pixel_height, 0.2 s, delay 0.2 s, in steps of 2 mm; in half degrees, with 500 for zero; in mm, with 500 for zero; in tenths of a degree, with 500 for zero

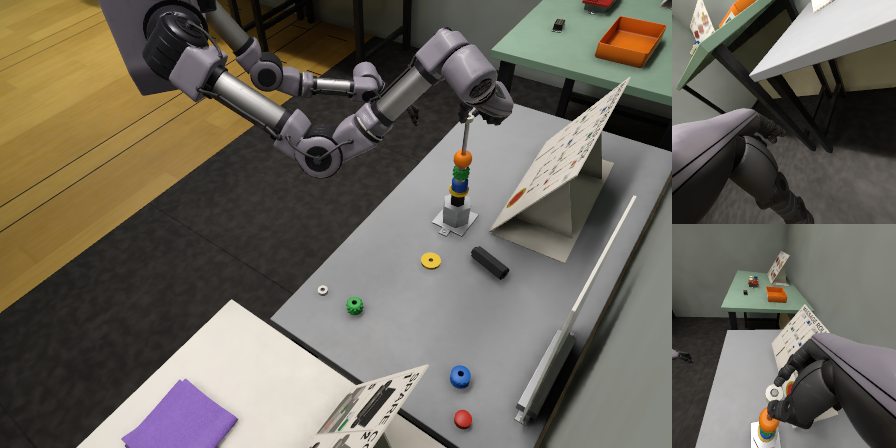R 243 654 905, -21 91 37, 92 6 39, 11, tips 16 24 125, 21 56 126, 5 44 67, -12 42 59, -27 39 54. L 128 1037 1416, 0 100 0, -98 0 -21, 96, tips 15 12 123, 26 -105 124, 5 -106 125, -16 -106 122, -40 -102 103. Base. Camera 1705, -6 73 68, 100 8 0

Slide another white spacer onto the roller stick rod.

R469137496500500500489t501507499i499493498m500500500r500500500l500500500 L397124334 B500500500
